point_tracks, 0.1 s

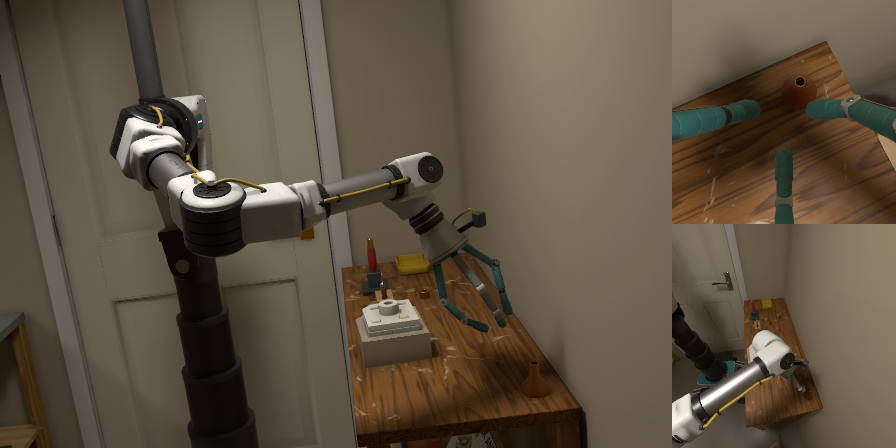R 286 169 1317, 58 82 3, -69 51 -51, 43, tips 0 -29 199, 24 14 199, -24 14 199. Base. Camera 633, -12 -96 -23
0: (457.3, 263.3, 1.314)
1: (506.2, 308.3, 1.334)
2: (485.3, 328.7, 1.301)
3: (0.000, -0.029, 0.199)
4: (0.024, 0.014, 0.199)
5: (-0.024, 0.014, 0.199)
base: (0.000, 0.000, 0.000)

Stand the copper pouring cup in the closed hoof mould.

0: (469.4, 270.7, 1.289)
1: (523.0, 312.2, 1.309)
2: (502.6, 336.6, 1.268)
3: (0.000, -0.032, 0.200)
4: (0.028, 0.016, 0.200)
5: (-0.028, 0.016, 0.200)
